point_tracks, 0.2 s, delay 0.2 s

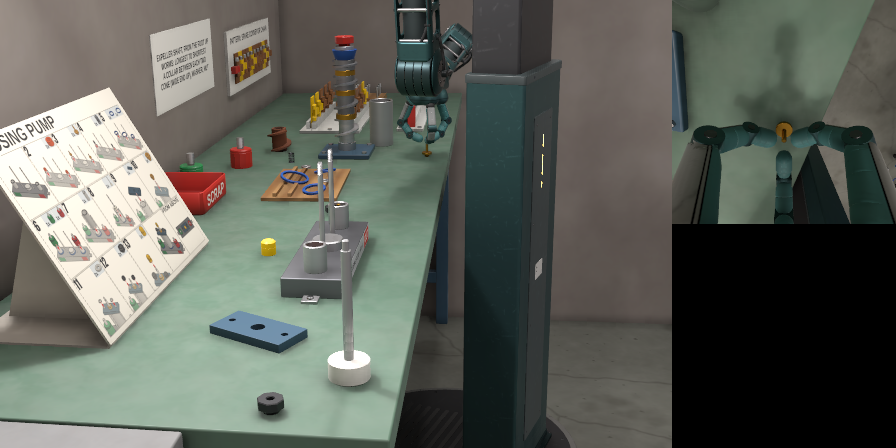R 210 -188 2110, 3 96 29, 91 10 -40, 19, tips 0 -18 137, 15 9 136, -15 9 136. Base. Camera 477, -3 -96 -29
0: (425.9, 90.0, 2.075)
1: (417.9, 141.3, 2.118)
2: (433.9, 142.3, 2.102)
3: (0.000, -0.018, 0.137)
4: (0.015, 0.009, 0.136)
5: (-0.015, 0.009, 0.136)
base: (0.000, 0.000, 0.000)

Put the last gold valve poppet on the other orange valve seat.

0: (426.0, 95.2, 2.078)
1: (418.1, 146.3, 2.122)
2: (434.1, 147.3, 2.106)
3: (0.000, -0.017, 0.136)
5: (-0.016, 0.009, 0.136)
